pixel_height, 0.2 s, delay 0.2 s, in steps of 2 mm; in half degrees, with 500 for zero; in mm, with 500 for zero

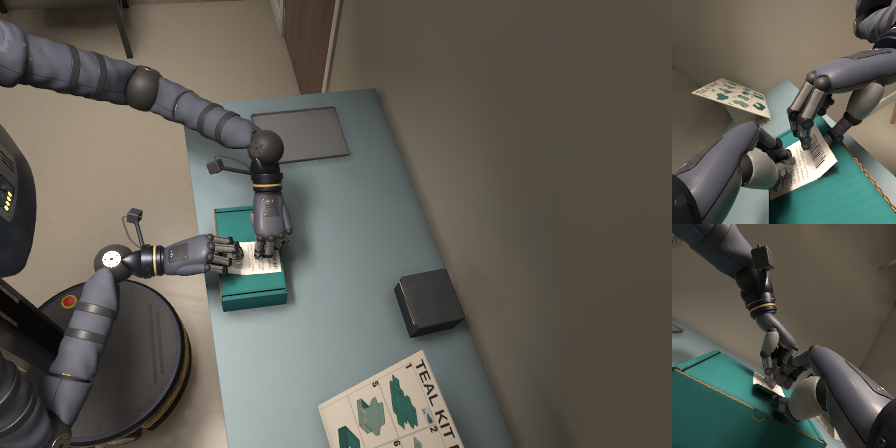R -91 917 433, 74 65 16, 65 -76 7, 15, tips 16 31 125, 24 61 125, 6 61 125, -10 40 66, -22 40 59. L -33 929 450, -3 96 -26, -23 25 94, 0, tips 16 -49 121, 24 -51 126, 6 -45 122, -10 -43 56, -22 -42 51. Camera 1873, 12 86 49, 99 -14 0

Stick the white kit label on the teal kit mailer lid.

R216262481500500500498t500502499i500500500m500501500r500500500l500500499 L260251468501500500501t500490494i498509496m499503499r500500498l500499498
